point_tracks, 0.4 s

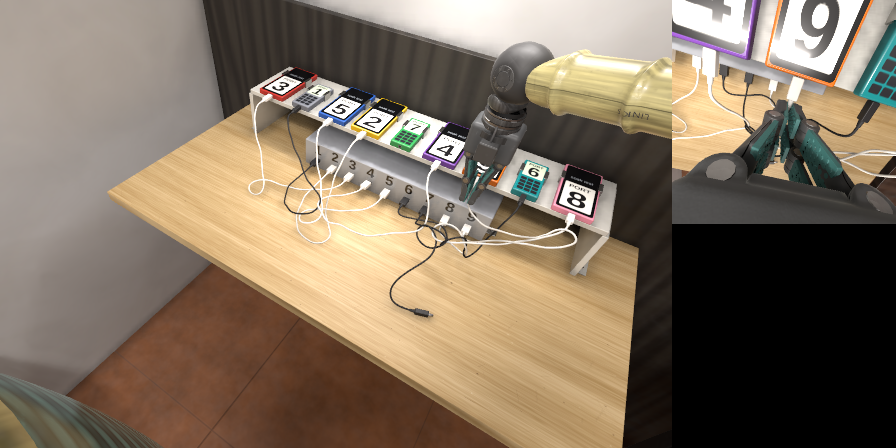R 263 -67 729, -6 68 73, 85 42 -32, 4. Camera 1427, 6 -68 -73
0: (493.8, 136.0, 0.641)
1: (465.2, 186.2, 0.733)
2: (476.9, 191.0, 0.726)

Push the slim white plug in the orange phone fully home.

0: (494.1, 136.9, 0.641)
1: (460.0, 184.8, 0.736)
2: (482.7, 194.2, 0.721)
